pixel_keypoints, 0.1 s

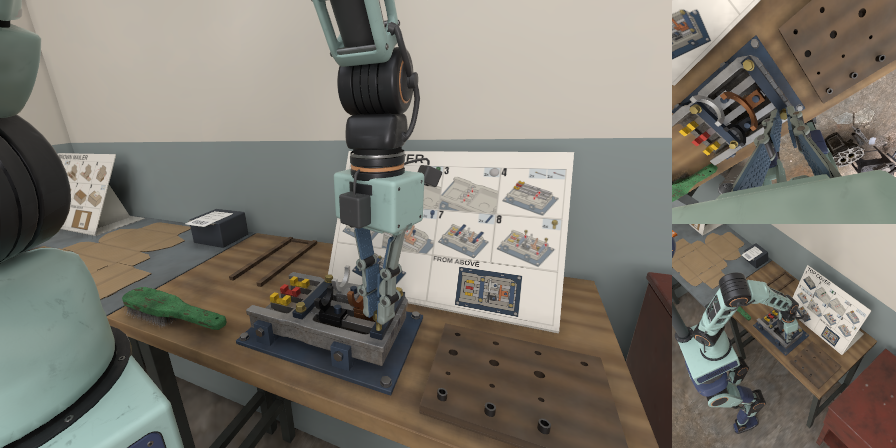R 59 110 466, 5 94 34, 69 22 -69, 12. Base. Camera 360, -6 -94 -34

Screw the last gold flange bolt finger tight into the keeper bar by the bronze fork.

R541501504535617500550628508 B500500500
